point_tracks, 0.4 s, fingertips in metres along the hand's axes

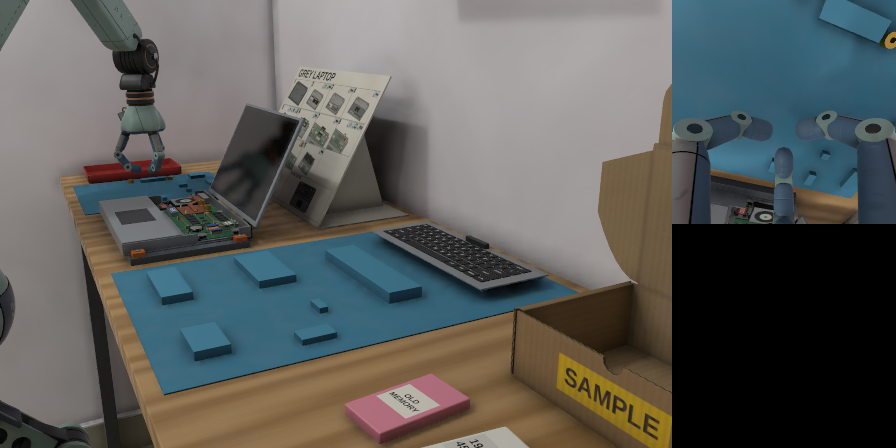R -422 -117 1487, 3 96 27, 97 -9 23, 24, tips 0 -20 132, 17 10 133, -18 10 133. Base. Camera 345, -2 -96 -28
0: (141.3, 117.0, 1.455)
1: (136.6, 171.6, 1.482)
2: (157.0, 170.2, 1.492)
3 thumb: (0.000, -0.020, 0.132)
4 index: (0.017, 0.010, 0.133)
5 middle: (-0.018, 0.010, 0.133)
base: (0.000, 0.000, 0.000)

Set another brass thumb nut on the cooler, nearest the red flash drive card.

0: (127.8, 117.8, 1.527)
1: (123.6, 169.6, 1.557)
2: (143.1, 168.5, 1.565)
3 thumb: (0.000, -0.020, 0.133)
